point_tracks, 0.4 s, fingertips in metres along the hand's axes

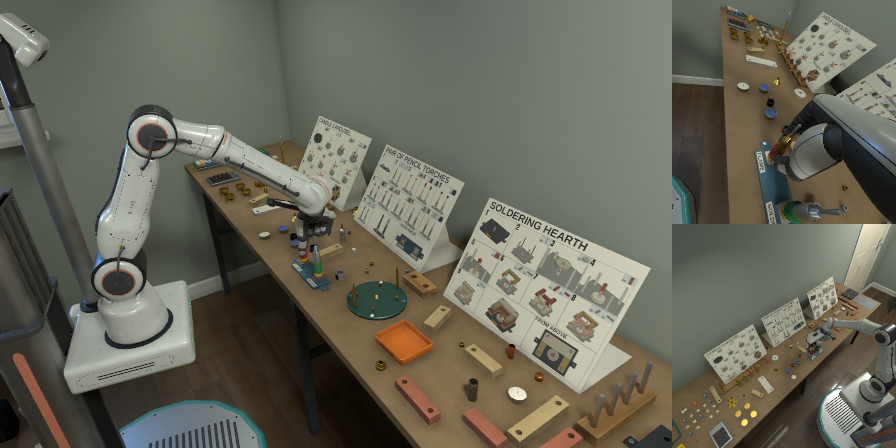R -100 72 1465, -14 85 51, 13 -49 86, 9, tips 22 45 176, 22 87 178, 10 64 89, -15 61 79, -31 60 73. Base. Camera 827, -7 -88 -48
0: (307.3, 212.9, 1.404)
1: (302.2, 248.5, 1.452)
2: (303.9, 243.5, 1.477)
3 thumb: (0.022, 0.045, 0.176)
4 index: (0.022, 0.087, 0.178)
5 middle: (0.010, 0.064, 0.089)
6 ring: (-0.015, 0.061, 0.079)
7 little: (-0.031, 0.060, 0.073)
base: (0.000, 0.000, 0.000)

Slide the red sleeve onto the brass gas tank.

0: (306.3, 205.4, 1.392)
1: (301.1, 241.9, 1.438)
2: (303.1, 236.2, 1.467)
3 thumb: (0.022, 0.042, 0.177)
4 index: (0.022, 0.089, 0.179)
6 ring: (-0.015, 0.062, 0.079)
7 little: (-0.030, 0.059, 0.073)
